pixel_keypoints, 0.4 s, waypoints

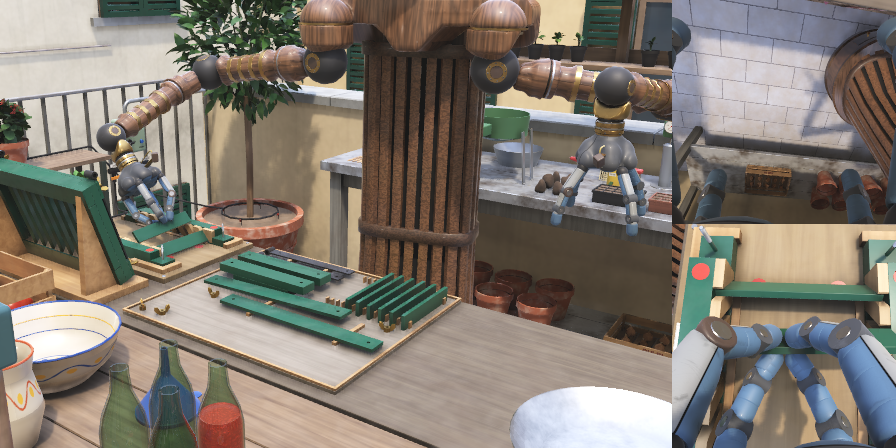R -489 -13 2104, 55 83 -9, -83 54 -13, 13, tips 0 -16 178, 16 0 178, -1 16 178, -16 1 178. L 587 -23 1657, 0 95 31, -95 9 -29, 195, tips 0 110 179, 110 0 179, 0 -110 179, -110 0 179. Base. Camera 728, 1 -95 -31

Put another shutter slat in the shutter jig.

R310447502335498499329503500t499505497i493505497m506494497r506494497 L766405500719489500800477500 B500500500
